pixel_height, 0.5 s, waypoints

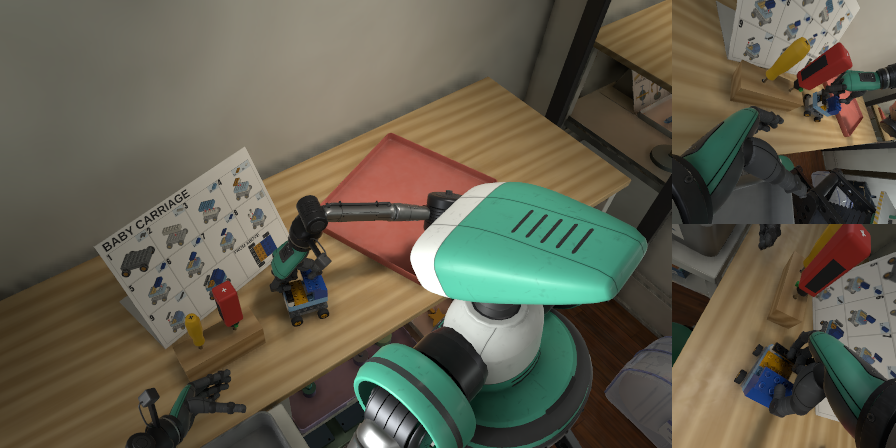R -85 1120 746, 29 95 10, -90 31 -31, 28, tips 16 17 107, 16 76 107, 6 44 74, -10 40 66, -21 39 60. L -212 1104 478, 91 27 33, 42 -45 -79, 96, tips 15 12 123, 21 -106 124, 4 -106 125, -13 -107 122, -28 -104 102. Base. Camera 1225, 0 77 64, 100 0 0

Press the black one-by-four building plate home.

R300275139500501500502t500500500i499502501m500500500r500500500l500500500 L231391121t500500500i500500500m500500500 B500500500
